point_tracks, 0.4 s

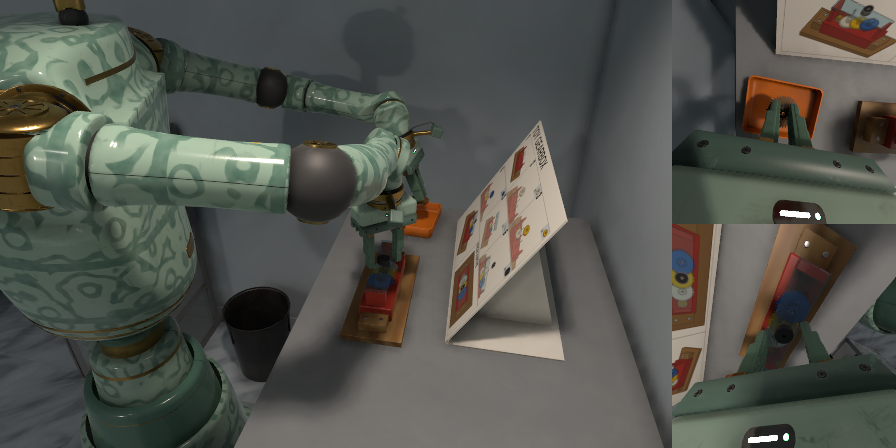R 90 63 924, 5 86 51, -92 23 -30, 45. L 201 -72 1161, 39 85 35, -39 50 -77, 12. Base. Camera 623, -6 -86 -51
0: (382.6, 200.6, 0.863)
1: (397.7, 252.1, 0.934)
2: (366.9, 260.8, 0.914)
10: (402.0, 147.4, 1.119)
11: (417.3, 196.0, 1.149)
12: (420.8, 189.9, 1.174)
base: (0.000, 0.000, 0.000)

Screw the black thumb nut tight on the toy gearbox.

0: (382.2, 200.5, 0.863)
1: (386.0, 247.1, 0.950)
2: (378.8, 266.2, 0.897)
10: (402.0, 147.4, 1.119)
11: (417.9, 194.9, 1.154)
12: (420.1, 191.1, 1.169)
